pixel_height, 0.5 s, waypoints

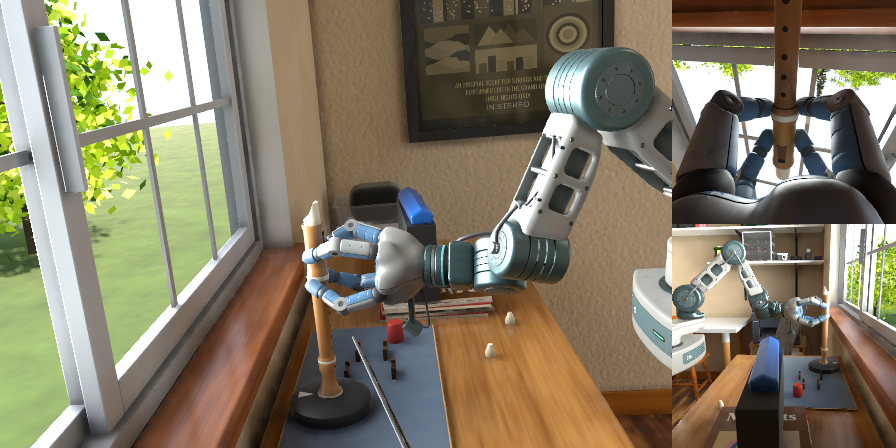R -51 290 909, -96 0 29, -21 -69 -69, 38, tips 0 -29 157, 31 0 157, 0 29 157, -29 0 156. Base. Camera 536, -2 24 97, 100 9 0

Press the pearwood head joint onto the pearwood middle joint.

R319270238500500499486t500531482i454500470m504456470r542499472 B500500500
